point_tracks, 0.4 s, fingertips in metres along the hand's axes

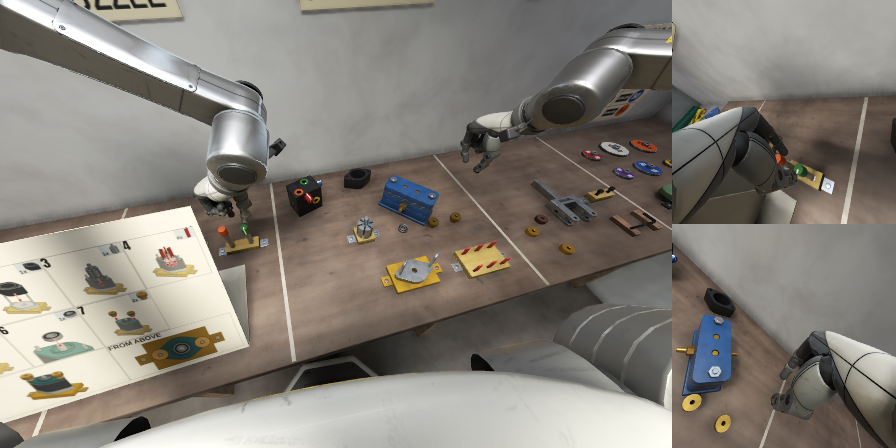R 336 -152 557, 14 57 81, -29 -75 59, 13, tips 15 30 134, 17 72 135, 7 47 80, -11 43 71. L -223 -20 509, 1 62 79, 91 32 -26, 13, tips 15 -30 134, 16 -71 135, 7 -47 80, -11 -44 71. Base. Head -9 52. Camera 1365, 0 -61 -79
0: (491.3, 114.9, 0.460)
1: (475.5, 165.5, 0.547)
2: (467.0, 157.7, 0.566)
3 thumb: (0.015, 0.030, 0.134)
4 index: (0.017, 0.072, 0.135)
5 middle: (0.007, 0.047, 0.080)
6 ring: (-0.011, 0.043, 0.071)
10: (213.3, 172.0, 0.415)
11: (242.0, 216.6, 0.505)
12: (230.5, 212.0, 0.513)
13 thumb: (0.015, -0.030, 0.134)
14 index: (0.016, -0.071, 0.135)
15 middle: (0.007, -0.047, 0.080)
16 ring: (-0.011, -0.044, 0.071)
base: (0.000, 0.000, 0.000)
head: (-0.154, 0.907)

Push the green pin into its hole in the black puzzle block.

0: (491.4, 114.9, 0.460)
1: (475.6, 165.6, 0.547)
2: (467.1, 157.7, 0.566)
3 thumb: (0.015, 0.031, 0.134)
4 index: (0.017, 0.071, 0.135)
10: (218.2, 180.4, 0.430)
11: (245.2, 222.2, 0.520)
12: (233.8, 217.7, 0.529)
13 thumb: (0.015, -0.031, 0.134)
15 middle: (0.007, -0.047, 0.081)
16 ring: (-0.011, -0.043, 0.071)
head: (-0.154, 0.904)
